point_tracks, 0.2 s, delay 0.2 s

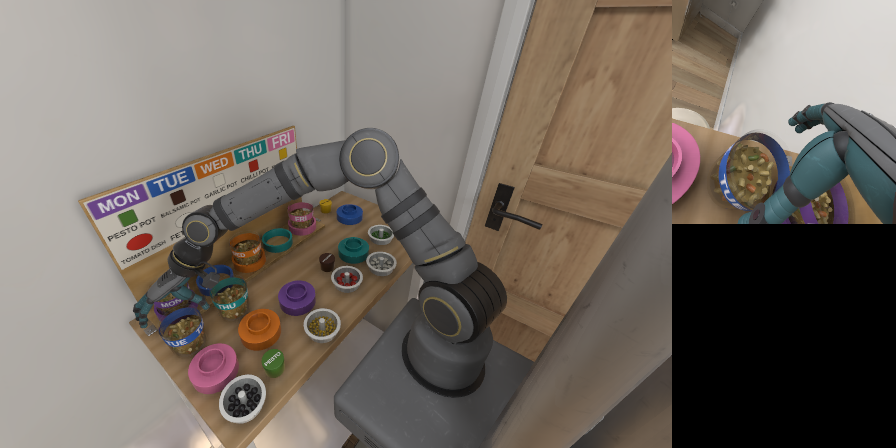R -326 185 618, 1 82 58, -94 21 -28, 81, tips 13 -18 99, 18 97 99, 4 98 100. Base. Camera 1486, -2 -82 -58
0: (153.8, 271.3, 0.549)
1: (201.1, 306.9, 0.632)
2: (147.5, 321.5, 0.604)
3: (0.013, -0.018, 0.099)
4: (0.018, 0.097, 0.099)
5: (0.004, 0.098, 0.100)
base: (0.000, 0.000, 0.000)

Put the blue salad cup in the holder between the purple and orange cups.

0: (156.7, 276.2, 0.557)
1: (203.1, 310.8, 0.640)
2: (150.3, 325.4, 0.613)
3: (0.012, -0.019, 0.099)
